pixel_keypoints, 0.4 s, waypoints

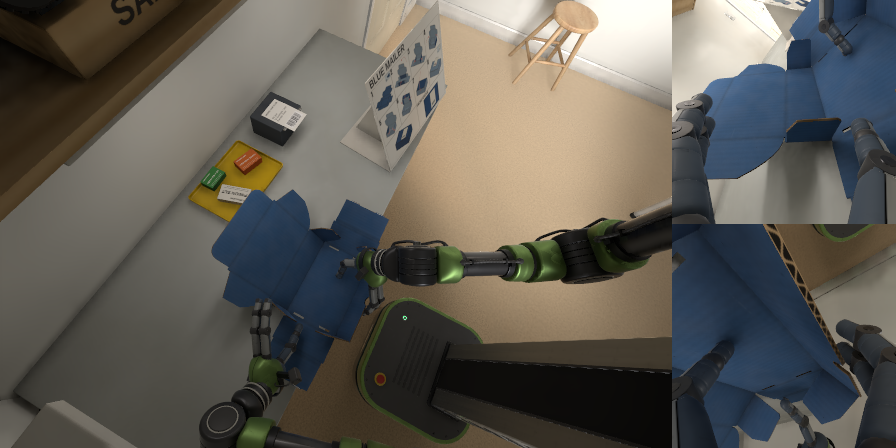R 46 175 792, -33 64 70, 62 71 -35, 96, tips 0 -57 145, 12 56 146, -12 56 146. L -121 212 685, 17 -81 56, 42 57 71, 126, tips 0 75 145, 12 -74 147, -12 -74 147. Base. Camera 1617, 9 -38 -92

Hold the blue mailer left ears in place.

R533561516502573518532628507t500491499i500500500m500500501 L440726512475648487422626514t500500500i500501500m500501500 B500500500
